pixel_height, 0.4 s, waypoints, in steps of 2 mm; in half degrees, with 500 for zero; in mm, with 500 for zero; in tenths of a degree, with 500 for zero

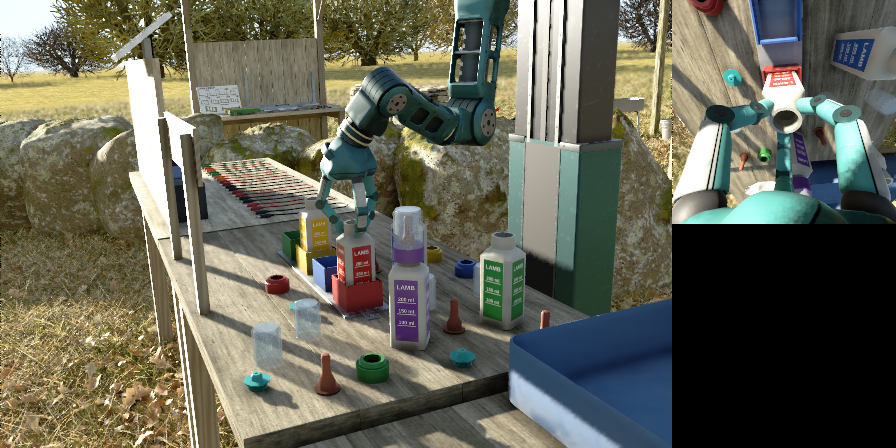R 16 298 1087, 3 100 4, 97 -2 -23, 30, tips 0 -22 151, 21 12 151, -20 12 151. Base. Camera 1250, -1 26 97, 100 5 0

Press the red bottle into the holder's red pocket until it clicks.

R352222479500500500504t500498501i501501500m499501500
